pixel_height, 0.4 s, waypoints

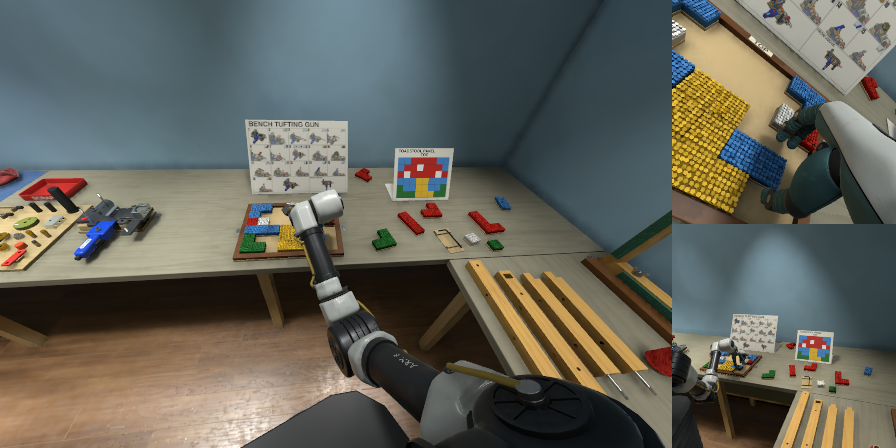R -31 550 542, -1 100 1, -10 -1 100, 53, tips 15 13 125, 24 81 126, 6 81 126, -10 40 66, -22 39 59. Base. Head -26 38. Camera 600, 3 69 72, 100 -5 0

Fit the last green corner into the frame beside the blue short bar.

R338221090500500500536t500482500i500517500m500517500r500500500l500500499 B500500500 E501499
